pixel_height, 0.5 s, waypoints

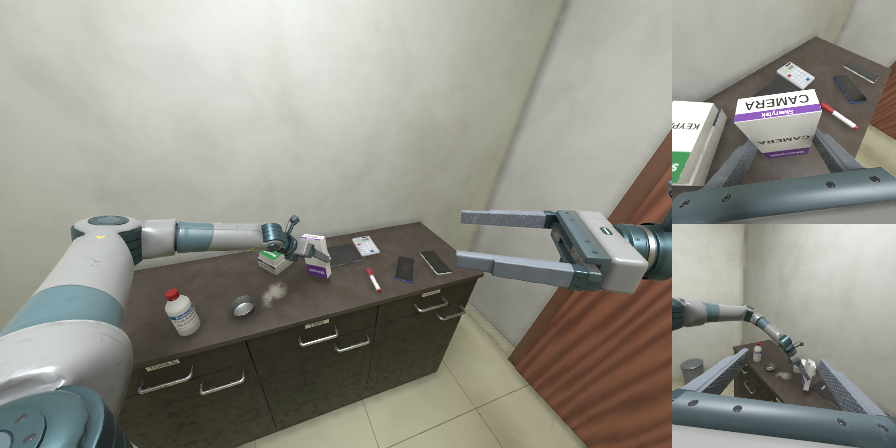R 217 207 309, -86 19 47, 48 -1 88, 128. L -82 562 688, 43 73 53, 87 -19 -45, 93. Camera 696, 0 51 86, 100 0 0

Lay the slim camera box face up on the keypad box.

R466235489500500500500 L306243178473437467497
